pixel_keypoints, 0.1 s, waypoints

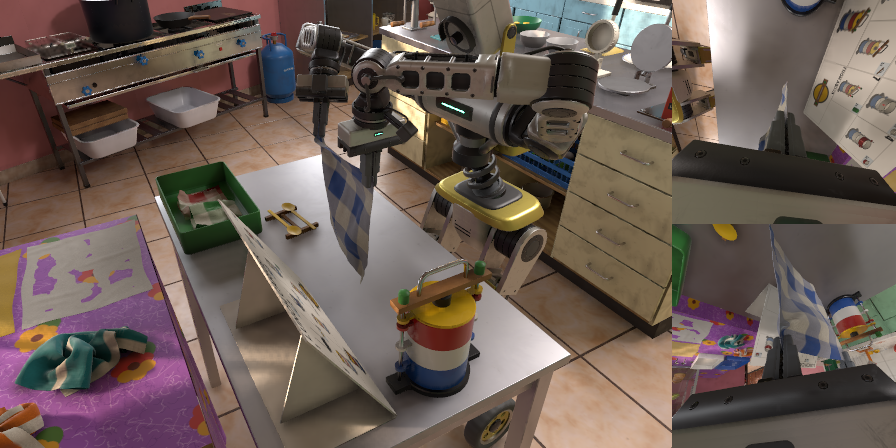R -37 -206 1114, -7 100 -7, 99 6 -16, 2. L 63 -84 944, 1 79 61, -89 28 -36, 2. Base. Camera 757, -4 -83 -56

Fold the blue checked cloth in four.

R487283500479361500485362501 L533344499528434499535430497 B500500500
